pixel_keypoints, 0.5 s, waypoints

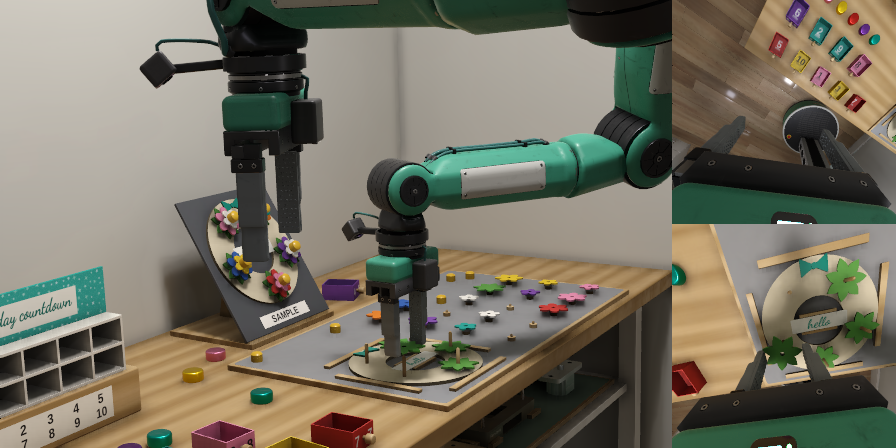R 93 157 1441, 4 98 18, 59 -17 79, 53. L -54 7 928, 4 98 18, 19 -19 96, 110. Base. Camera 483, -4 -98 -18

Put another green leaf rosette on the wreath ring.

R566545502554685503581665501 L430302500454490500418533500 B500500500
